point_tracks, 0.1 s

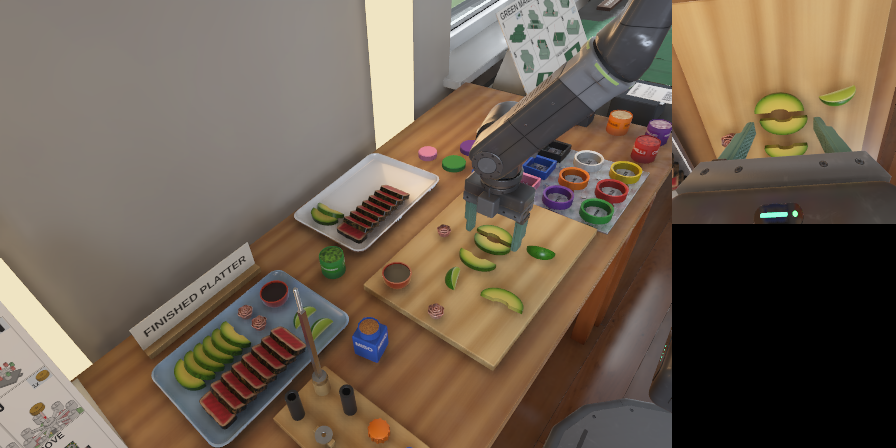R 297 18 894, 12 74 66, 72 39 -57, 83. Base. Camera 693, -12 -74 -67
0: (498.6, 182.2, 0.814)
1: (467.9, 221.8, 0.923)
2: (517.6, 243.9, 0.864)
base: (0.000, 0.000, 0.000)

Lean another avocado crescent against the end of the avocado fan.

0: (497.5, 188.5, 0.824)
1: (467.6, 227.3, 0.933)
2: (515.0, 249.1, 0.875)
